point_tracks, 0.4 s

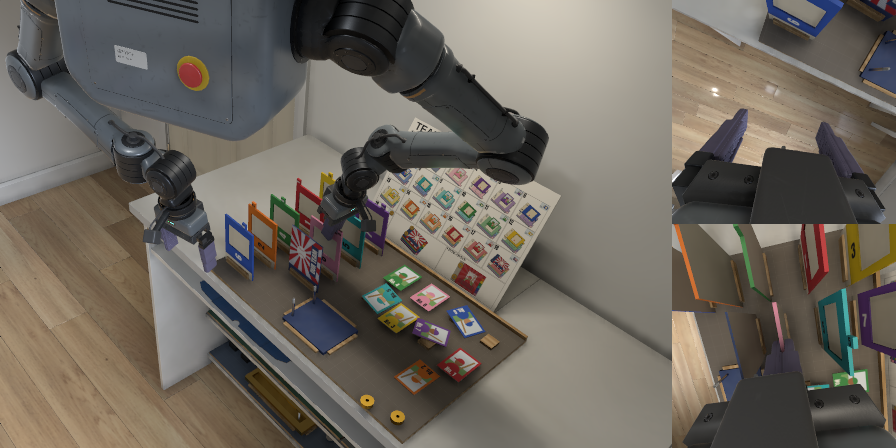R -13 17 1507, -29 61 74, 73 -36 58, 4. L -292 58 1359, 1 70 71, 83 40 -40, 94. Base. Camera 1053, 8 -79 -60
0: (345.4, 196.3, 1.418)
1: (325.0, 232.7, 1.500)
2: (332.9, 228.7, 1.514)
10: (178.7, 209.1, 1.273)
11: (210.6, 264.1, 1.336)
12: (168.4, 240.5, 1.382)
base: (0.000, 0.000, 0.000)

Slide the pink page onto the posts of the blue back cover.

0: (345.7, 190.6, 1.411)
1: (325.8, 227.1, 1.493)
2: (332.5, 223.9, 1.505)
10: (178.6, 209.1, 1.273)
11: (210.5, 264.1, 1.336)
12: (168.3, 240.5, 1.382)
